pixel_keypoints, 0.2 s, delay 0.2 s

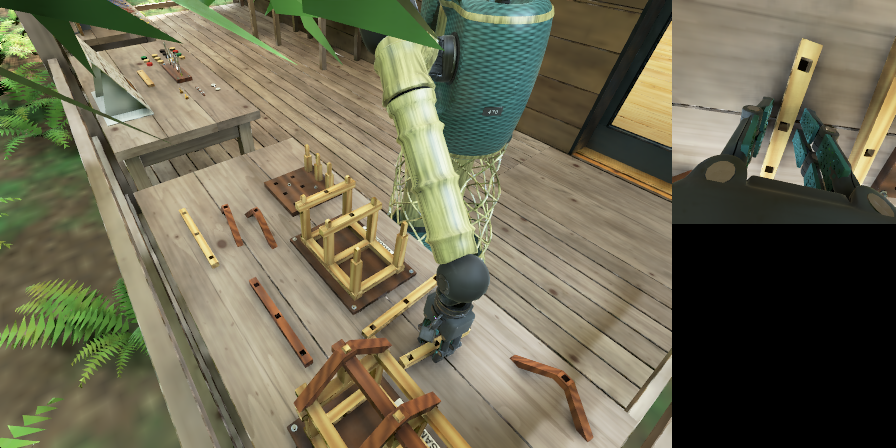R 219 258 772, 0 72 69, -46 -61 64, 38. Base. Camera 743, 0 -72 -69

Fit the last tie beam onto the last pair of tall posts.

R611631502603684514594667490 B500500500
